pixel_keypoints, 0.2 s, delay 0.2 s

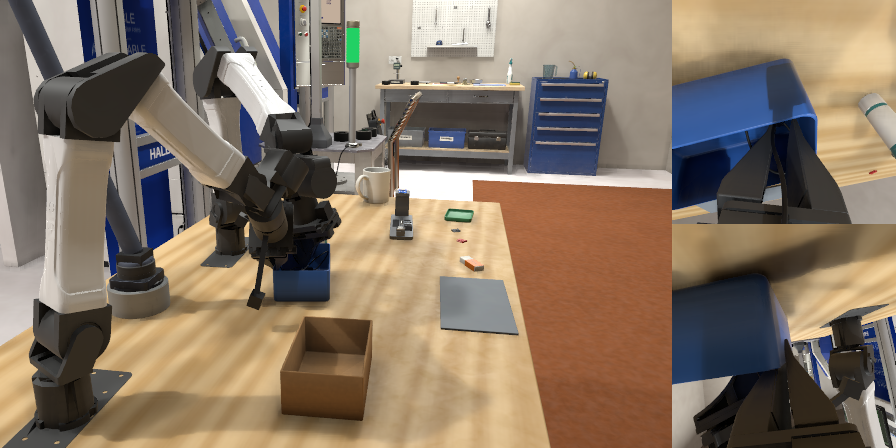R -109 76 1026, 0 33 94, -100 1 0, 3. L -63 71 1112, 32 86 40, 34 -50 80, 14. Camera 422, 0 -96 -29

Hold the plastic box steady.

R432532500444561500434561500 L445465496471536498463553494
